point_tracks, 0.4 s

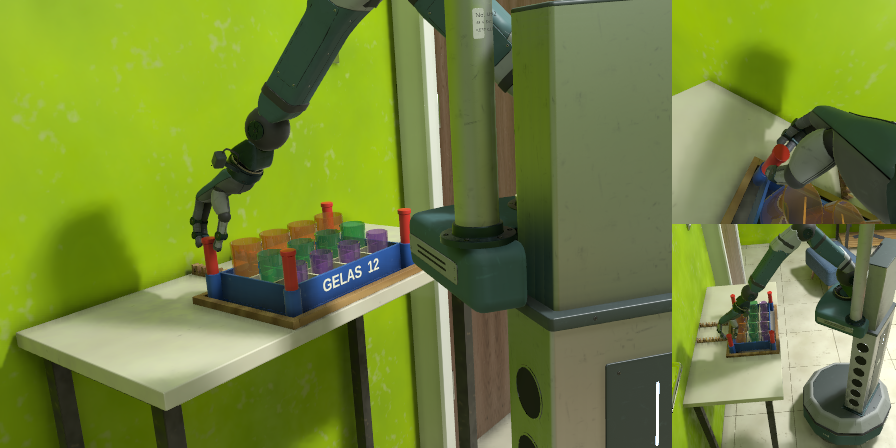R -225 32 1294, -11 99 5, -68 -11 73, 33, tips 15 23 124, 21 71 125, 4 71 125. Base. Camera 411, -8 -97 -22
0: (215.6, 173.8, 1.289)
1: (217.1, 242.7, 1.275)
2: (200.7, 239.0, 1.313)
3: (0.015, 0.023, 0.124)
4: (0.021, 0.071, 0.125)
5: (0.004, 0.071, 0.125)
base: (0.000, 0.000, 0.000)

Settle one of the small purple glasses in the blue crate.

0: (221.5, 138.9, 1.278)
1: (223.7, 208.1, 1.265)
2: (206.6, 205.2, 1.305)
3: (0.015, 0.020, 0.124)
4: (0.021, 0.074, 0.125)
5: (0.004, 0.074, 0.125)
base: (0.000, 0.000, -0.001)
